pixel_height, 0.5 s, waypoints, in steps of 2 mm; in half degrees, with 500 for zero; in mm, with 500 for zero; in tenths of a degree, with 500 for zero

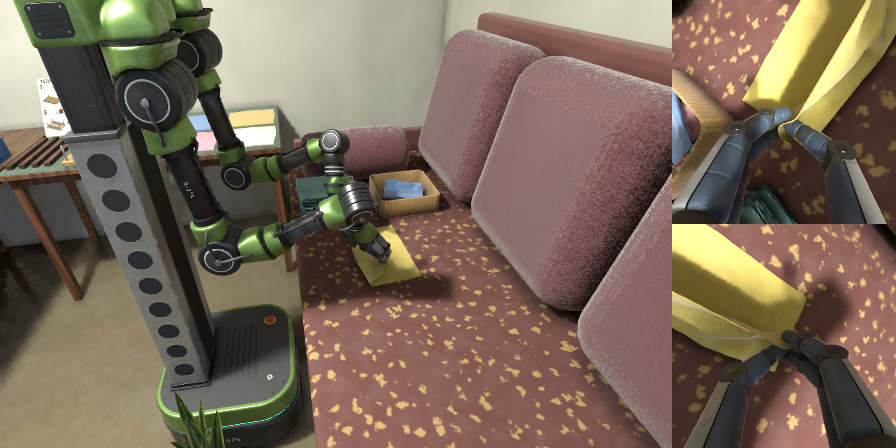R 86 670 855, 50 86 13, 69 -30 -66, 0, tips 0 -4 146, 12 6 148, -12 3 147. L 37 671 1076, 51 86 -10, -70 34 -63, 0, tips 0 8 145, 12 -1 146, -12 -4 147. Base. Camera 1454, -3 55 84, 100 5 0

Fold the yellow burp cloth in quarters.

R400259378497500510500t500514493i500486493m500489495 L374218377503502510501t500474484i500520488m500523488 B500500500
